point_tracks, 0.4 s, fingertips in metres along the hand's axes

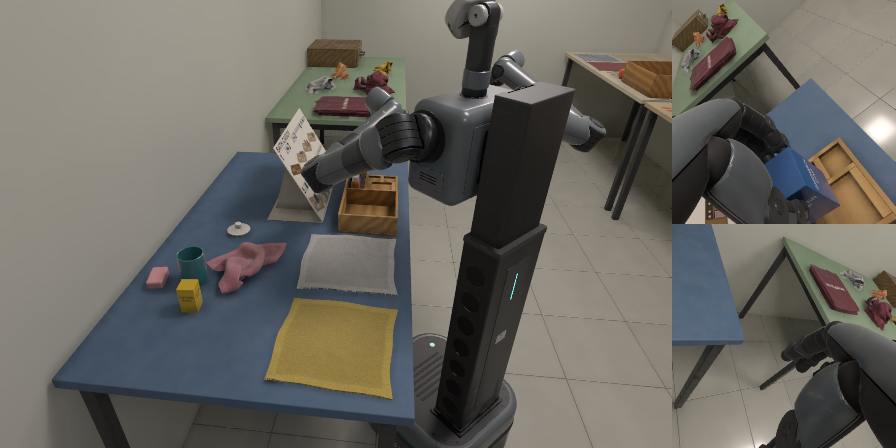R 523 -424 1693, 1 85 52, -62 -41 67, 96, tips 17 -13 122, 29 106 123, 6 107 125, -18 107 121. L 171 -281 1620, 0 86 51, -16 51 -85, 38, tips 17 -18 123, 26 -72 125, 6 -72 124, -13 -42 57. Base. Camera 789, -1 -85 -52
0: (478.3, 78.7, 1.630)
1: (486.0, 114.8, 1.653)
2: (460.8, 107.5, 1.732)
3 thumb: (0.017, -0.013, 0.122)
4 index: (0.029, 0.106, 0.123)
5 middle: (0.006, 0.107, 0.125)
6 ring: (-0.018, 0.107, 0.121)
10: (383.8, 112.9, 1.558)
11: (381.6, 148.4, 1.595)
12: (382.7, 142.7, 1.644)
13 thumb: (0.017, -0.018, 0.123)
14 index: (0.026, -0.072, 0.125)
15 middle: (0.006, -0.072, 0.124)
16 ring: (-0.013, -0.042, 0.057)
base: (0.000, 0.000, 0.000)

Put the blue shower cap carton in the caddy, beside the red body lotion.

10: (378.9, 115.8, 1.625)
11: (377.2, 149.0, 1.670)
12: (377.6, 144.8, 1.706)
13 thumb: (0.018, -0.031, 0.121)
14 index: (0.025, -0.065, 0.123)
15 middle: (0.006, -0.067, 0.123)
16 ring: (-0.013, -0.041, 0.057)
